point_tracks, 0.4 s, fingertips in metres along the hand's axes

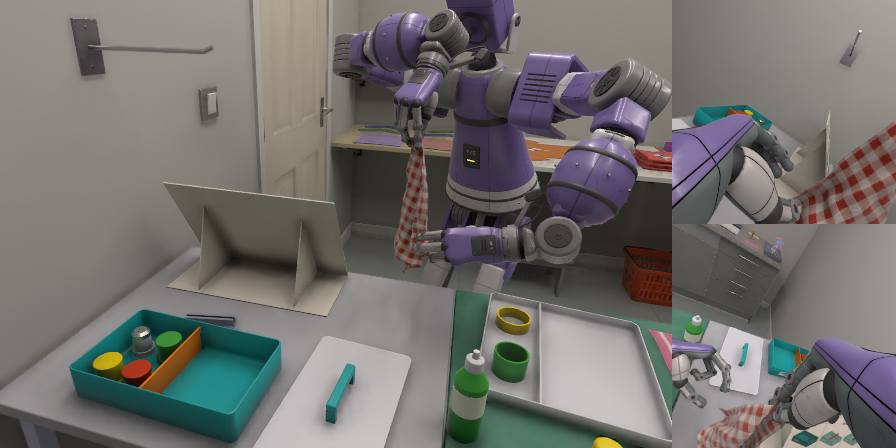R 156 -161 870, -3 92 40, -65 29 -70, 0, tips 15 42 125, 24 50 126, 3 45 124, -10 43 55. L 182 34 853, -47 8 88, 88 -5 47, 31, tips 15 -24 124, 24 -70 125, 6 -71 125, -10 -40 66. Base. Camera 1388, 2 -92 -40
0: (420.9, 76.8, 0.822)
1: (417.2, 140.2, 0.877)
2: (411.8, 141.8, 0.863)
3 thumb: (0.015, 0.042, 0.125)
4 index: (0.024, 0.050, 0.126)
5 middle: (0.003, 0.045, 0.124)
6 ring: (-0.010, 0.043, 0.055)
10: (476.0, 237.3, 0.748)
11: (439.7, 239.6, 0.865)
12: (418.9, 241.5, 0.841)
13 thumb: (0.015, -0.024, 0.124)
14 index: (0.024, -0.070, 0.125)
15 middle: (0.006, -0.071, 0.125)
16 ring: (-0.010, -0.040, 0.066)
base: (0.000, 0.000, 0.000)

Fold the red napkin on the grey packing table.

0: (421.0, 76.8, 0.822)
1: (417.3, 140.1, 0.877)
2: (411.9, 141.7, 0.863)
3 thumb: (0.017, 0.061, 0.118)
4 index: (0.021, 0.040, 0.122)
5 middle: (0.005, 0.038, 0.121)
6 ring: (-0.010, 0.043, 0.056)
10: (451.1, 239.6, 0.780)
11: (420.9, 241.6, 0.898)
12: (401.8, 242.6, 0.878)
13 thumb: (0.015, -0.028, 0.124)
14 index: (0.024, -0.067, 0.125)
15 middle: (0.006, -0.069, 0.125)
16 ring: (-0.009, -0.040, 0.066)
